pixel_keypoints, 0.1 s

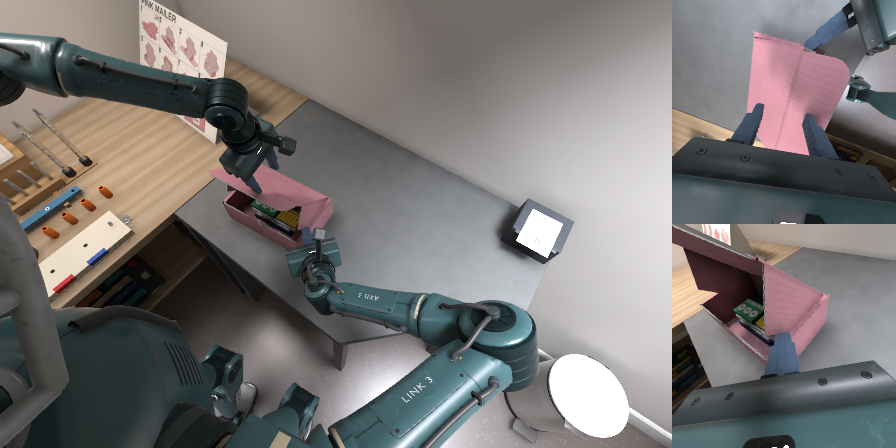R -70 23 774, -24 -52 82, 96 -25 12, 0. L -151 -102 687, 8 39 92, -50 81 -30, 55. Base. Camera 1594, 0 -50 -87

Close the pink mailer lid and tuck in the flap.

R478562520466521522473518522 L405387529413458523434416526 B500500500
